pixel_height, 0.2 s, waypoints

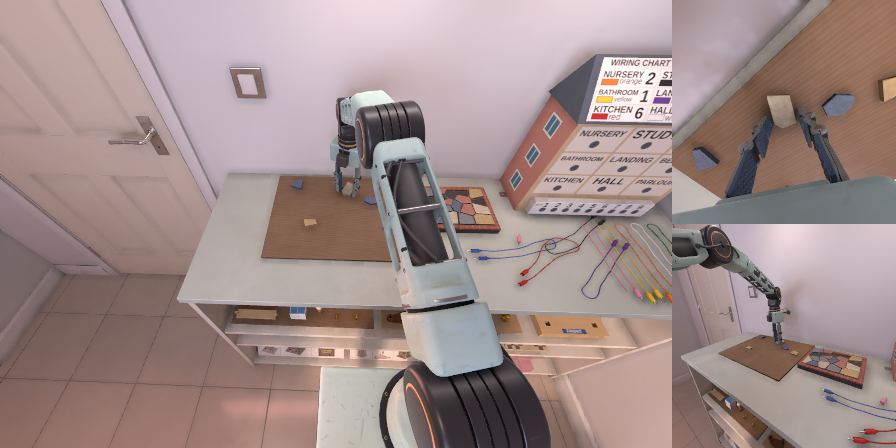R 38 671 692, 0 100 0, 89 0 -45, 46. Base. Camera 707, 0 78 62, 100 0 0

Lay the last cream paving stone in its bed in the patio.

R346187036500500500485 B500500500
